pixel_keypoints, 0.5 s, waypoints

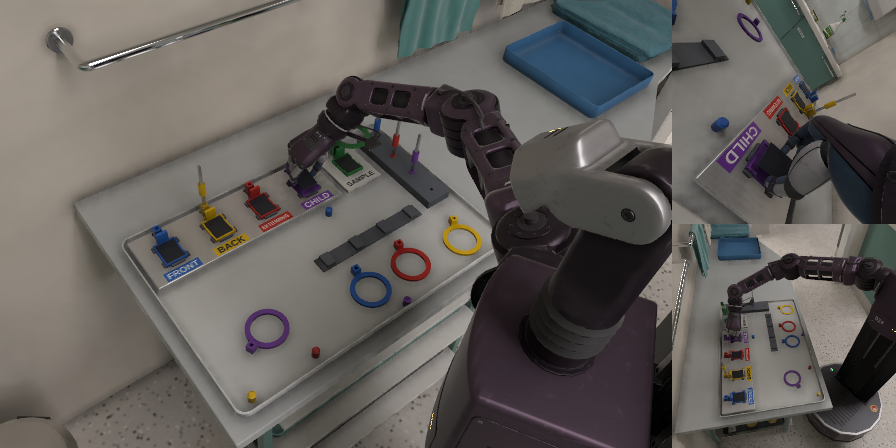R -64 -95 1238, -20 51 84, -79 43 -44, 20, tips 13 17 104, 12 62 105, 6 37 59, -8 34 53, -18 33 48. Base. Camera 1684, 7 -65 -76

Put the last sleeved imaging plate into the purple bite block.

R476376503472426500462434506t500504499i500496500m500500500r500500500l500500501 B500500500
